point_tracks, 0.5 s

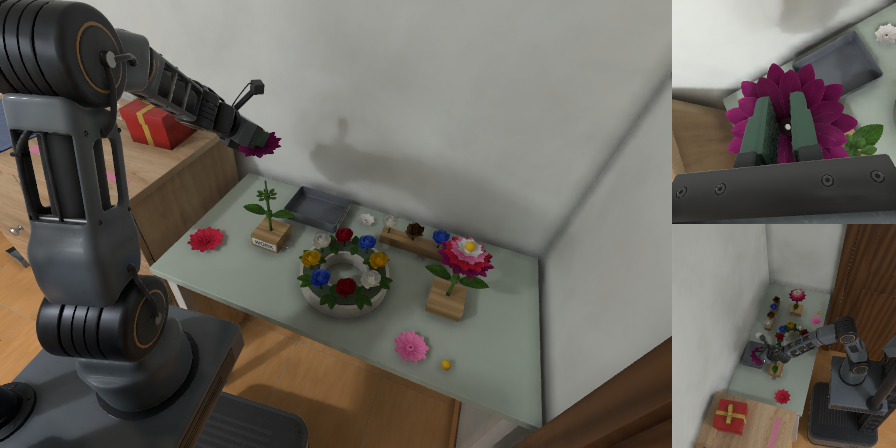R -190 -214 852, 44 6 90, 75 53 -40, 15. Camera 720, 5 -72 -69
0: (222.1, 119.4, 0.745)
1: (253.1, 132.7, 0.859)
2: (262.4, 138.7, 0.845)

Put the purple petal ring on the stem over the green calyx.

0: (227.0, 145.9, 0.716)
1: (260.4, 161.9, 0.828)
2: (268.6, 167.8, 0.812)
